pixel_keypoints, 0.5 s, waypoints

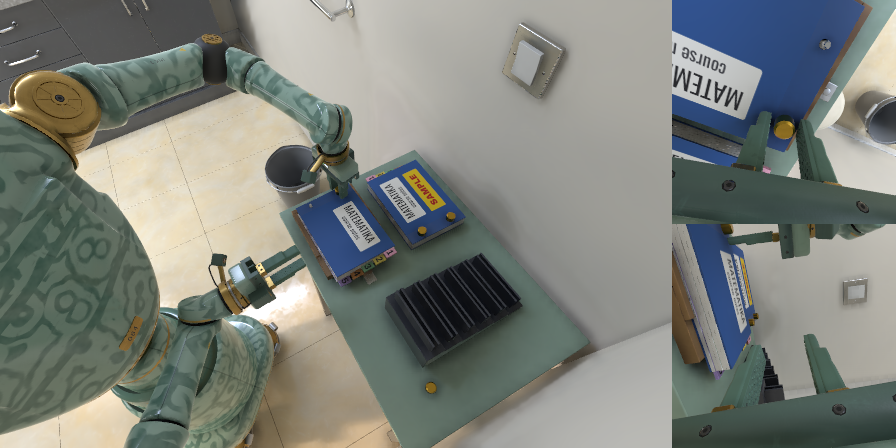R -80 69 697, 84 -50 20, -16 -58 -80, 40. L 6 -87 857, 9 52 85, -63 -63 45, 27. Base. Camera 750, -8 -52 -85

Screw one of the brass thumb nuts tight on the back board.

R406597500463561499455539498 L497396500492446491511447510 B500500500
